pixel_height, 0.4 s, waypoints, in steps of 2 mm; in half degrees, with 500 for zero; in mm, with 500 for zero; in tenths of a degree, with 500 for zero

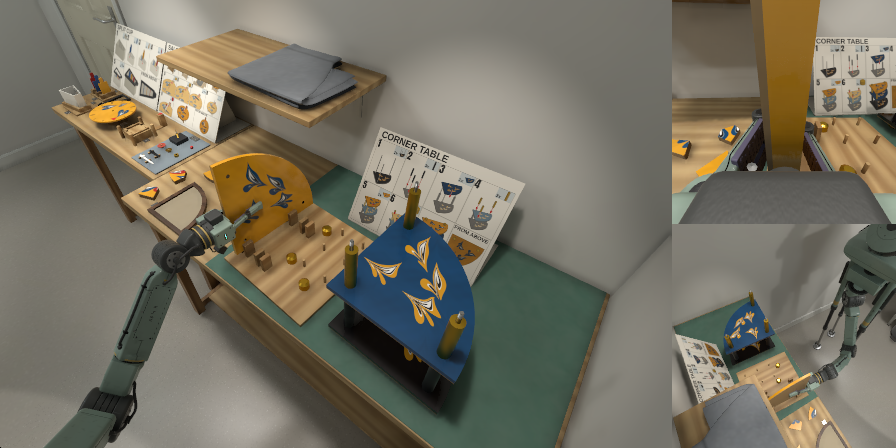R -225 661 725, 68 1 74, 74 0 -68, 12. Base. Camera 1604, 0 71 70, 100 0 0

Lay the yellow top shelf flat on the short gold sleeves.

R242182530479526476488 B500500500
